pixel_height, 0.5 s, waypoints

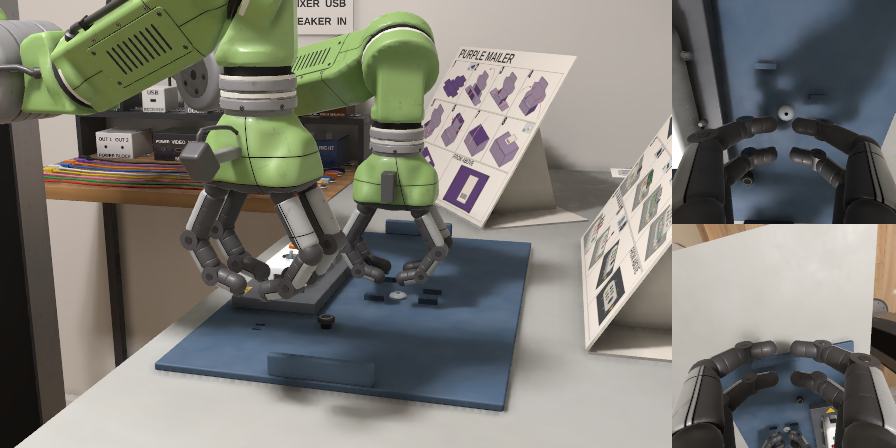R -60 222 632, 0 100 0, -90 0 45, 13, tips 19 -15 131, 18 14 130, -18 14 130, -18 -14 130. L 64 297 880, -1 100 1, 97 1 -26, 13, tips 18 15 130, 18 -14 130, -18 -14 131, -18 14 130. Base. Camera 331, 0 25 97, 100 1 0

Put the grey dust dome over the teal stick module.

R263291109500500500499t500500500i500500500m500500500r500500500 L394283031499501499499t500500500i500500500m500501500r500500500 B500500500
